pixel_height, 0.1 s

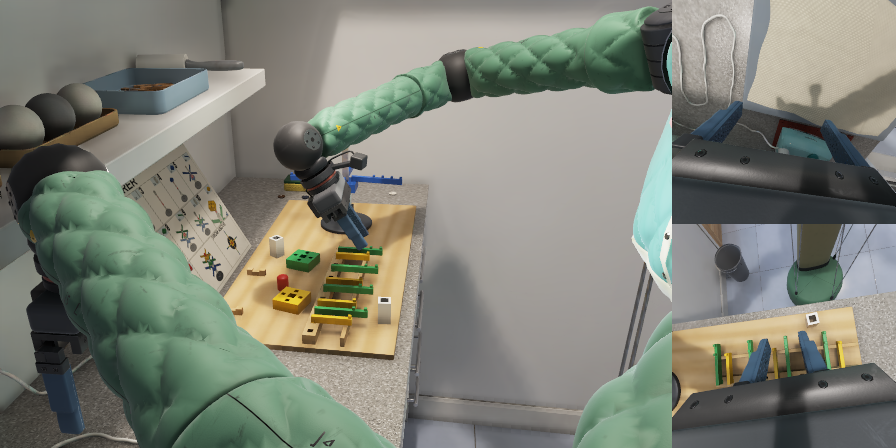R 37 485 1056, 53 85 -4, -9 0 -100, 40. L -251 399 522, 0 100 0, -14 0 -99, 110. Base. Camera 642, -1 40 92, 100 2 0

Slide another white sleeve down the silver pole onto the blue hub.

R366258130499499496500 L100380244 B500500500
